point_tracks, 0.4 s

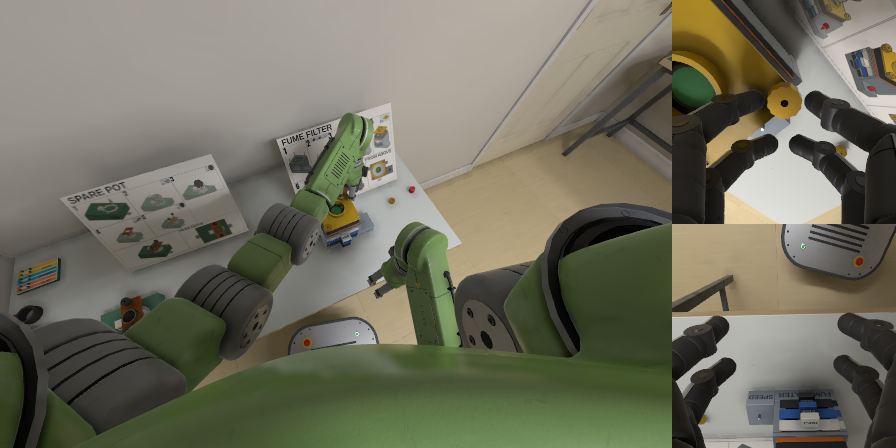R 154 154 680, 0 44 90, -91 37 -19, 79, tips 18 -48 147, 18 47 146, -18 48 147, -18 -48 147. L 45 -109 833, 0 45 89, 33 -84 43, 29, tips 18 22 147, 18 -23 147, -18 -12 143, -18 12 144. Base. Camera 856, 0 -45 -89
0: (402.2, 266.9, 0.573)
1: (407.1, 272.1, 0.689)
2: (375.4, 287.1, 0.671)
3: (0.018, -0.048, 0.147)
4: (0.018, 0.047, 0.146)
5: (-0.018, 0.048, 0.147)
6: (-0.018, -0.048, 0.147)
10: (350.4, 166.8, 0.726)
11: (350.7, 184.5, 0.844)
12: (346.2, 196.0, 0.823)
13: (0.018, 0.022, 0.147)
14: (0.018, -0.023, 0.147)
15: (-0.018, -0.012, 0.143)
16: (-0.018, 0.012, 0.144)
base: (0.000, 0.000, 0.000)

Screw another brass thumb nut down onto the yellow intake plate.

0: (402.0, 267.0, 0.573)
1: (407.0, 272.1, 0.689)
2: (375.2, 287.1, 0.671)
4: (0.018, 0.048, 0.146)
10: (349.2, 162.6, 0.733)
11: (343.1, 181.3, 0.849)
12: (351.8, 191.1, 0.832)
15: (-0.018, -0.022, 0.146)
16: (-0.018, 0.022, 0.146)
